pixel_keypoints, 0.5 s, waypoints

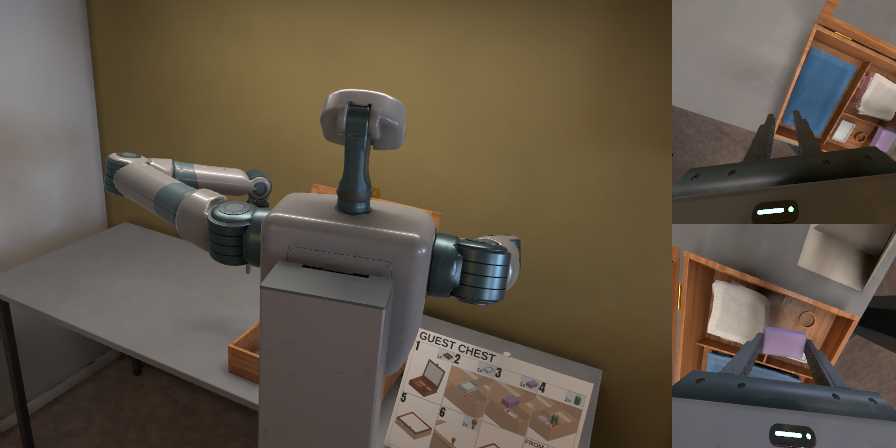R 65 323 1607, -5 92 39, -29 36 -89, 75. L -232 130 1703, -6 92 38, 100 5 4, 34. Base. Camera 1064, 6 -92 -39

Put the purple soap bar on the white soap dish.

R496649497502692493487717501 L420509500429566500411564500 B500500500
